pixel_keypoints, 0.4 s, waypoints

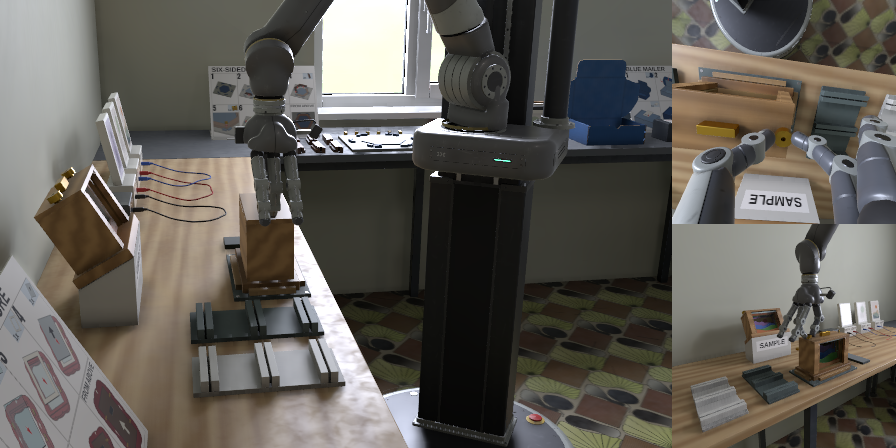R -126 -38 1540, -1 96 27, 26 27 -93, 20, tips 0 -24 175, 30 106 171, 0 20 178, -30 110 169. Base. Camera 596, 2 -96 -29

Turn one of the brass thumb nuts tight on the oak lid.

R433377500437467495429471506t500508497i500502498m500487495r500490506 B500500500
